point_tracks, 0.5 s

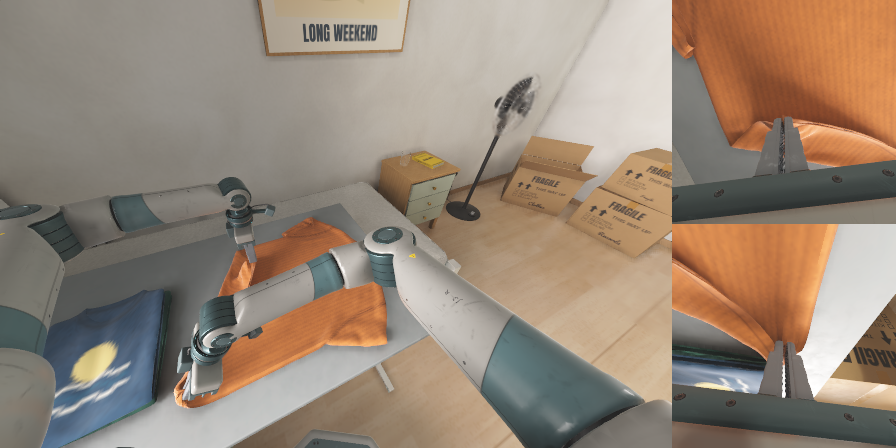R -331 377 509, -49 78 40, 40 60 -69, 5. L -282 113 756, -6 74 67, 37 64 -67, 3. Base. Camera 660, 0 -76 -65
0: (202.5, 360.6, 0.461)
1: (189.4, 383.0, 0.517)
2: (188.8, 395.1, 0.500)
10: (244.1, 231.1, 0.676)
11: (251.9, 259.1, 0.748)
12: (251.1, 254.0, 0.764)
base: (0.000, 0.000, 0.000)

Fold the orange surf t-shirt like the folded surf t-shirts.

0: (202.4, 360.6, 0.461)
1: (189.3, 383.5, 0.516)
2: (188.8, 394.7, 0.501)
10: (217.7, 221.5, 0.650)
11: (232.7, 249.7, 0.728)
12: (232.7, 244.6, 0.743)
